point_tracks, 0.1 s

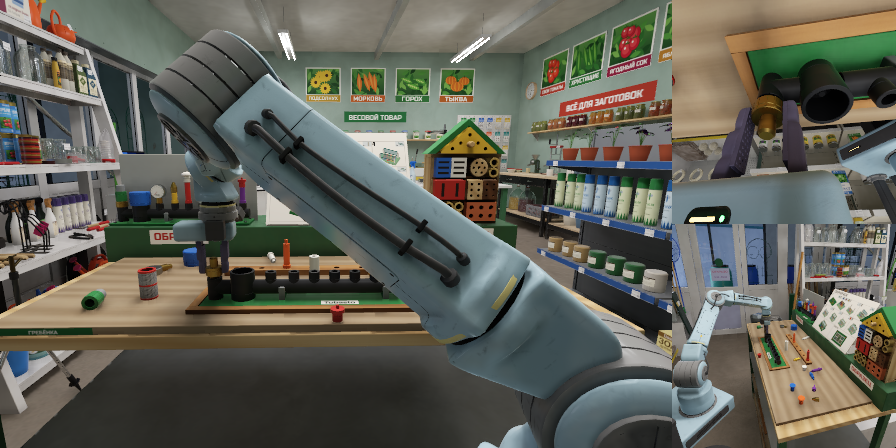R -217 80 678, 0 98 19, 99 -3 11, 29. Base. Camera 288, 0 -98 -18
0: (216.7, 202.2, 0.655)
1: (207.7, 265.2, 0.675)
2: (234.0, 264.3, 0.681)
base: (0.000, 0.000, 0.000)

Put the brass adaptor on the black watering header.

0: (217.7, 201.9, 0.655)
1: (204.5, 265.1, 0.675)
2: (239.1, 263.8, 0.682)
